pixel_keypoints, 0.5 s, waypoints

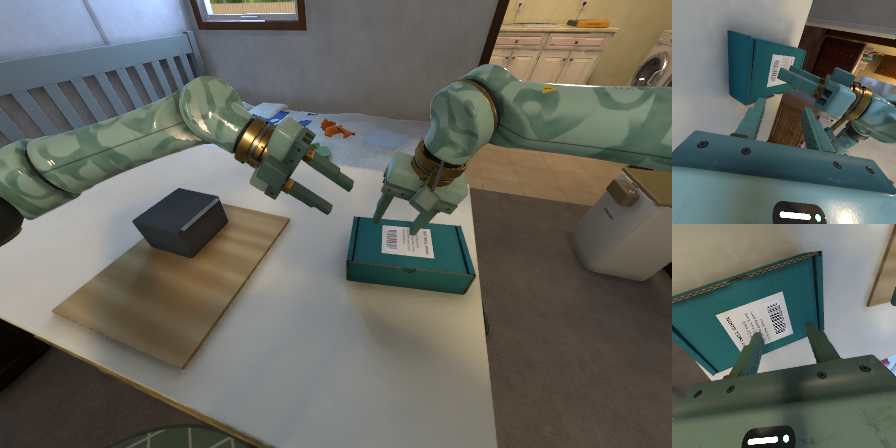R 108 -4 443, -22 59 78, -95 -30 -5, 59. L -2 -46 395, 82 51 27, 55 -55 -63, 50. Base. Head 14 42. Camera 391, -2 -74 -67

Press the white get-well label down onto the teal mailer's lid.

R724380284676492335624467332 L431390499 B500500500
